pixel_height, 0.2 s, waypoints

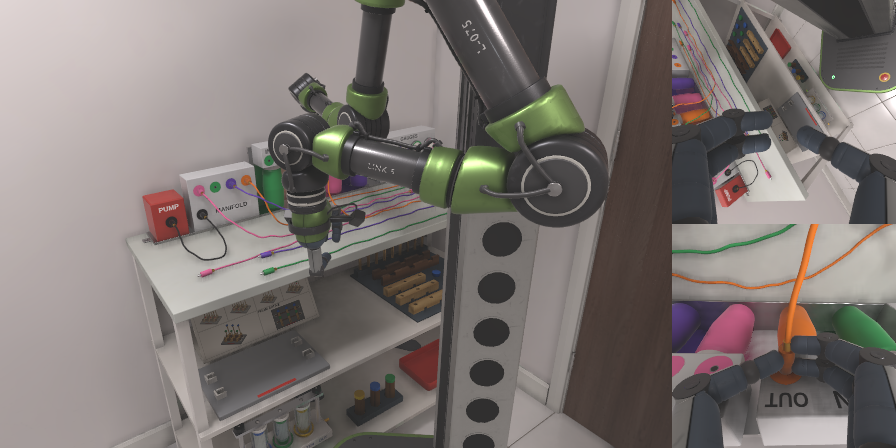R -77 414 1528, -14 98 17, -76 0 -65, 5, tips 0 -9 126, 12 13 131, -12 13 132. L -26 383 763, 20 77 61, -18 64 -75, 21, tips 0 20 130, 12 -18 131, -12 -18 131. Base. Camera 591, -1 40 92, 100 4 0

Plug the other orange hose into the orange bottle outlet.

R316153177500500500495t500512492i500487493m500486492 L328248208500500500499t500500500i500500500m500500500 B500500500
